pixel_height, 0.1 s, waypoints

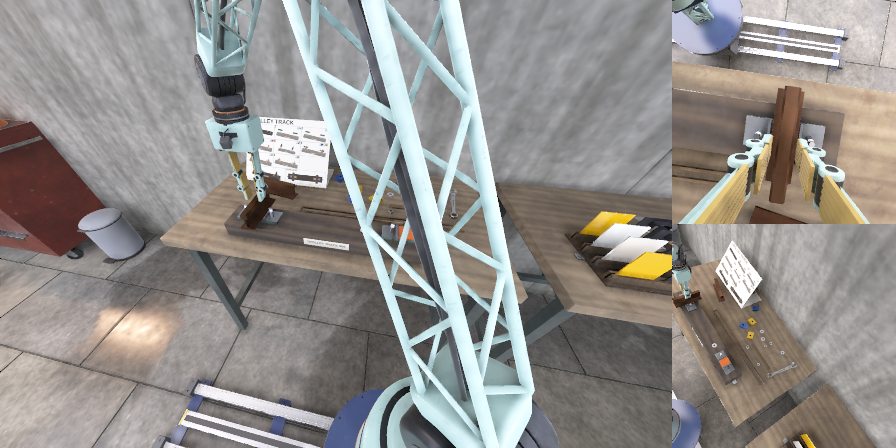R -280 428 643, 0 100 0, -98 0 19, 36. Base. Head -20 42. Camera 597, 0 66 75, 100 0 0

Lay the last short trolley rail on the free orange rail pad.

R255180189500475500505 B500500500 E503500
